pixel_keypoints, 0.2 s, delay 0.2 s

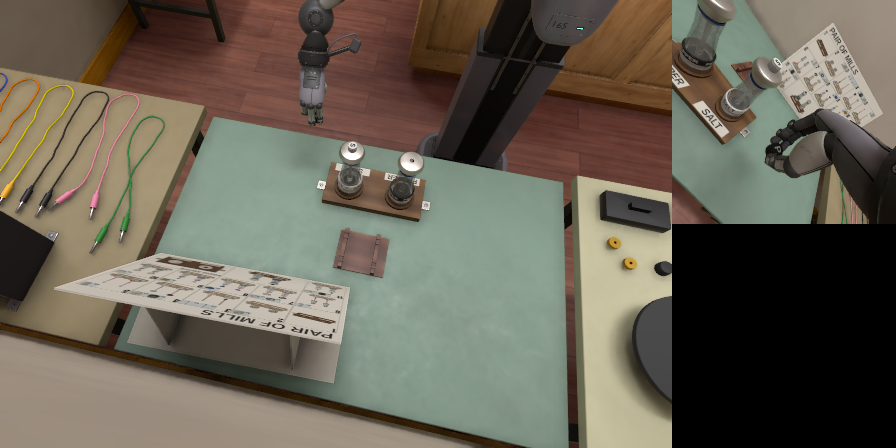R -43 -244 905, -2 41 91, -12 90 -41, 12, tips 13 24 104, 20 48 106, 5 49 105, -8 31 51. Base. Camera 897, 2 -41 -91

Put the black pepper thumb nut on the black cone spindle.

R531276407524334416527346421t501511497i498493498m499495498r500500500 B500500500
